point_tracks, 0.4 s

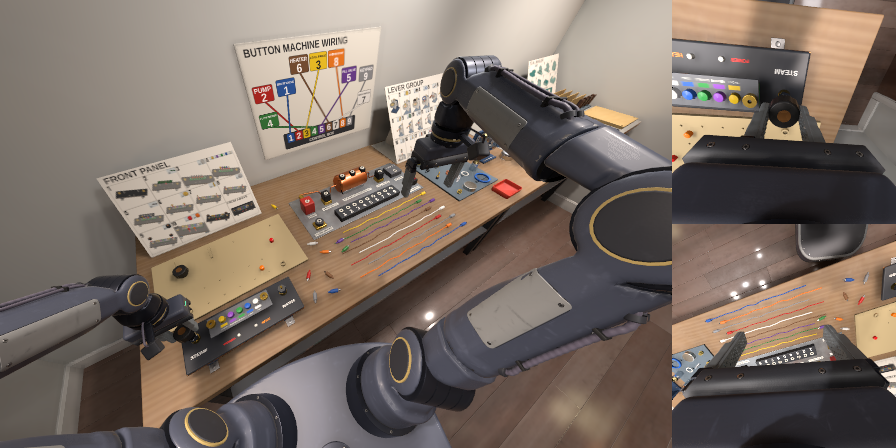R 222 -91 542, 0 66 75, -95 23 -20, 110. L -383 269 560, 0 65 76, -85 40 -34, 41. Base. Camera 704, 0 -66 -75
0: (445.1, 138.6, 0.451)
1: (449.5, 180.1, 0.555)
2: (402.8, 190.8, 0.528)
10: (152.1, 314.1, 0.470)
11: (168.4, 337.6, 0.550)
12: (194.8, 324.0, 0.571)
base: (0.000, 0.000, 0.000)

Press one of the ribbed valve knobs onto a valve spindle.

0: (445.0, 138.6, 0.451)
1: (449.4, 180.1, 0.555)
2: (402.7, 190.7, 0.528)
10: (155.2, 315.6, 0.478)
11: (173.1, 337.4, 0.560)
12: (194.7, 326.1, 0.577)
